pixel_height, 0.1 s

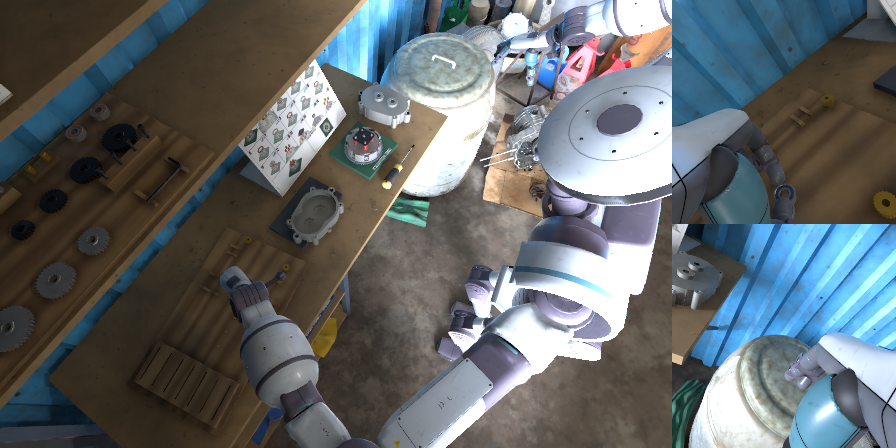R 560 1033 1072, 1 100 0, -68 0 73, 119, tips 21 -14 152, 30 130 154, 6 130 155. L -328 1138 334, -1 100 0, 76 1 -65, 8, tips 24 -38 133, 26 -77 136, 9 -55 81. Base. Camera 1185, -5 90 43, 100 5 0

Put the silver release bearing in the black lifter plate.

R512069151t500500500 L246282078500500500492t500496499i500503499m500500500 B500500500
